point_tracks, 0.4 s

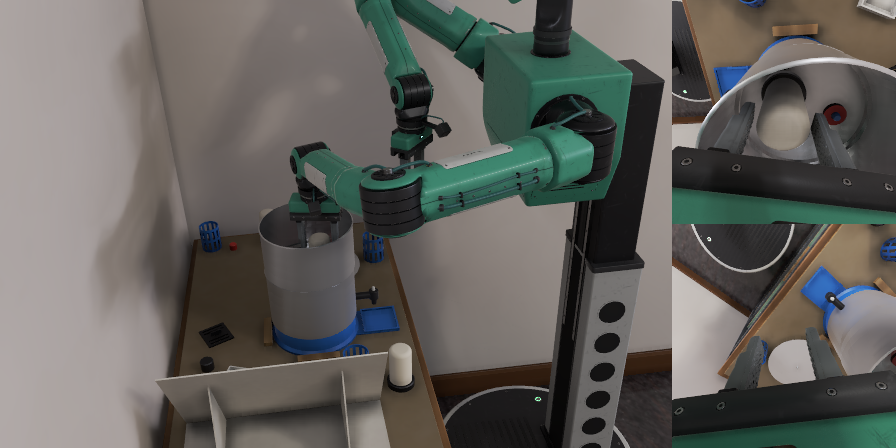R 178 -109 1666, 7 86 51, -59 44 -68, 45. L -37 45 1613, 7 86 51, -99 -1 16, 60. Base. Camera 1150, -6 -86 -51
0: (410.9, 128.4, 1.605)
1: (418.6, 170.6, 1.688)
2: (404.2, 181.7, 1.644)
10: (314.0, 196.2, 1.552)
11: (301.0, 242.4, 1.620)
12: (336.0, 243.1, 1.607)
base: (0.000, 0.000, 0.000)

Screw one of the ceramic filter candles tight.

0: (410.8, 128.3, 1.605)
1: (418.5, 170.5, 1.688)
2: (404.1, 181.7, 1.644)
10: (314.1, 196.2, 1.552)
11: (305.8, 250.5, 1.590)
12: (330.9, 235.4, 1.637)
